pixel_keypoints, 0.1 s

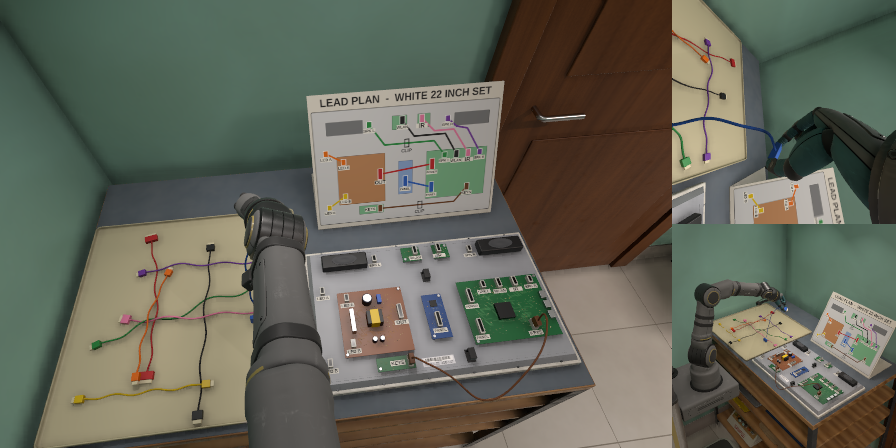R -122 -7 689, 19 19 96, -72 -65 27, 13, tips 13 21 104, 13 55 105, 5 38 52. Base. Camera 1601, 0 -59 -81

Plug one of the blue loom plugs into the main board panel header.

R411461440445506444440493443t501512497i502488497m500500500 B500500500
